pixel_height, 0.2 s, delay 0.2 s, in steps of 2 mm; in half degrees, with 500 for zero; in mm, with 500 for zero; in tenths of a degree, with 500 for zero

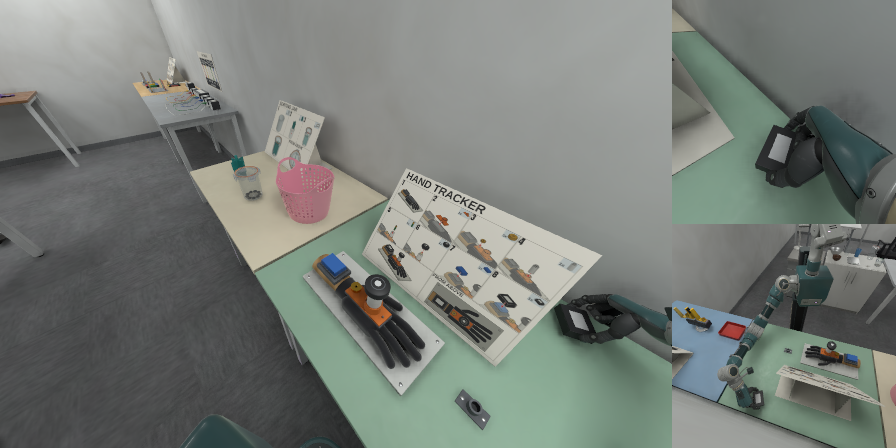R 582 532 251, -41 90 17, 37 0 93, 46, tips 15 5 125, 15 88 126, 6 44 68, -10 40 61, -21 40 55. Base. Camera 1346, 0 66 75, 100 0 0

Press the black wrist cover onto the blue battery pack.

R614338430500465500485t501521499i501479499m500500496r500501497l500500498 B500500500
